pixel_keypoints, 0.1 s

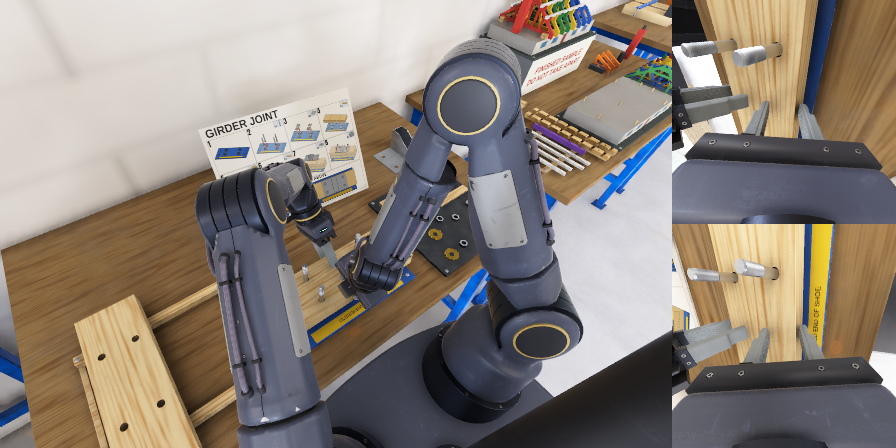R 35 140 810, -15 30 94, 57 81 -17, 42. L -19 82 859, 33 80 50, -49 -30 82, 42. Base. Camera 760, 3 -65 -76

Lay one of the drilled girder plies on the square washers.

R528572478506564483525608480 L472480487485536485495549491 B500500500
